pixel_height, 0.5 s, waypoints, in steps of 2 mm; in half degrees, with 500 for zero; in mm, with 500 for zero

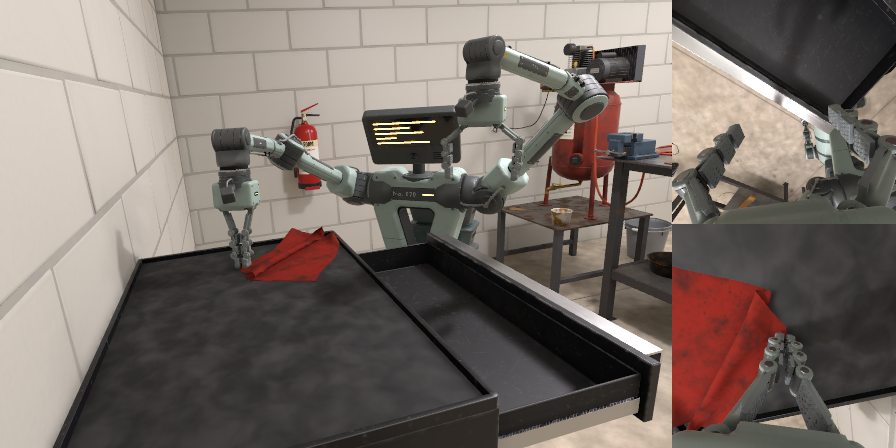R -217 312 859, -2 99 -10, -98 0 18, 2. L 282 181 883, 0 100 0, -87 0 49, 116. Camera 1291, -2 28 96, 100 7 0

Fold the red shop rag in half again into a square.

R242252497500502500498 L480178555
